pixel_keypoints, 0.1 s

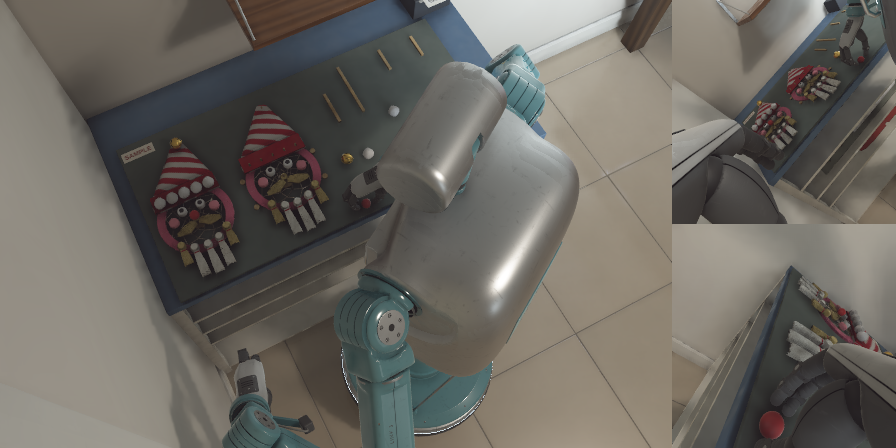R 74 -55 1679, 2 39 92, -98 20 -6, 33, tips 16 23 124, 24 71 125, 6 71 125. L -140 303 1257, 2 39 92, 29 88 -38, 96, tips 15 12 123, 21 -106 124, 4 -106 125. Base. Camera 1553, -2 -39 -92

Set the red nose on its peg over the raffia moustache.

R530432500537462500520467500t500504500i500495500m500495500
